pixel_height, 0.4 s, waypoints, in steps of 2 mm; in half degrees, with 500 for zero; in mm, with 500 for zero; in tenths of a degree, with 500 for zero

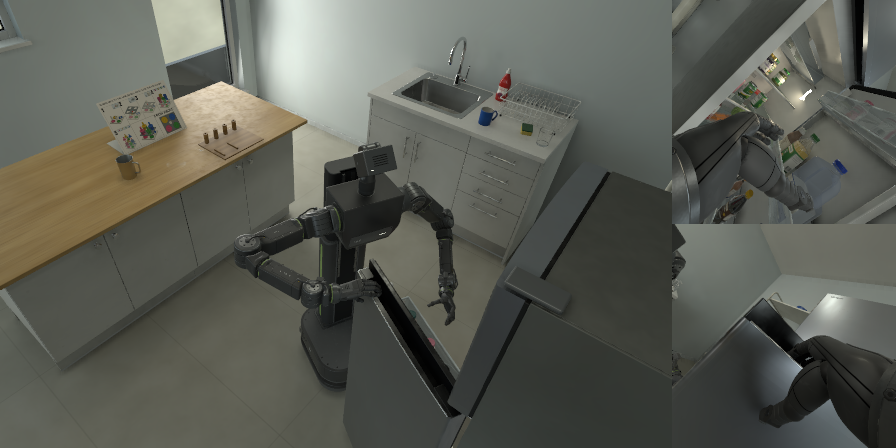R 152 1159 960, 72 68 13, 67 -73 12, 62, tips 12 2 104, 17 75 106, 3 77 105, -11 77 102, -23 77 91. L 471 1475 1132, -77 -4 -63, -63 0 77, 81, tips 13 8 103, 18 -87 104, 4 -88 105, -11 -88 102, -23 -85 87. Base. Camera 2287, 2 66 75, 100 -4 0

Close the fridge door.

R400286565499518500502i500505500m500500500r500500500l500502499 L449294421502497497500t500502500i500498500m500498500r500498500l500498498
